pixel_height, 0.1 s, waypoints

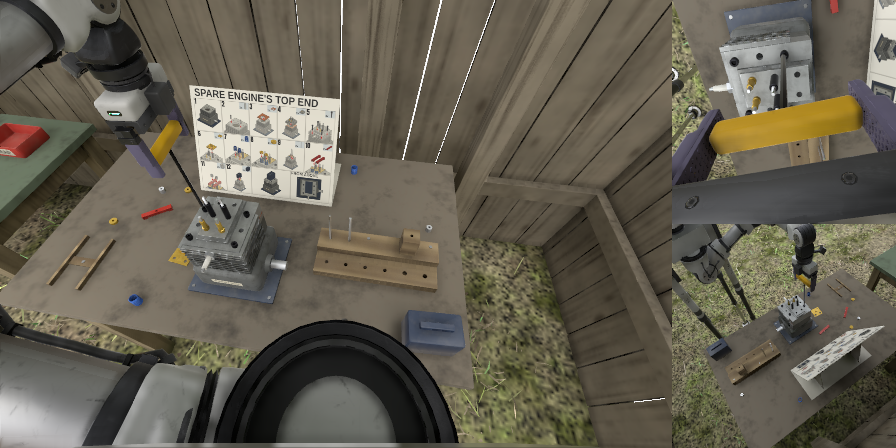R -291 336 405, 1 100 1, 7 -1 100, 99. Base. Head 0 54. Camera 694, 0 81 59, 100 0 0

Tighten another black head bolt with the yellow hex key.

R168148358499385499490 B500500500 E499500
